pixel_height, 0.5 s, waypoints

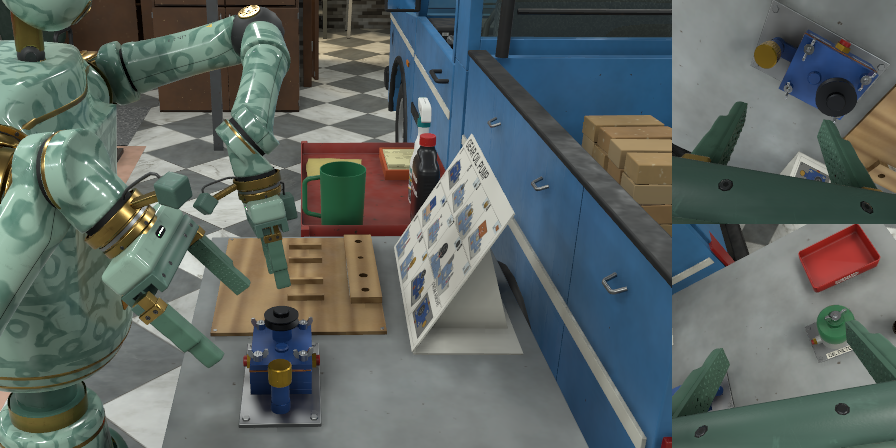R -110 418 718, 68 73 0, -12 12 -99, 110. L -81 559 1088, 20 97 -13, -23 18 96, 67. Base. Camera 763, 0 40 92, 100 -1 0

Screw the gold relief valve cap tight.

R222314345500500500500 L275228207493438504500
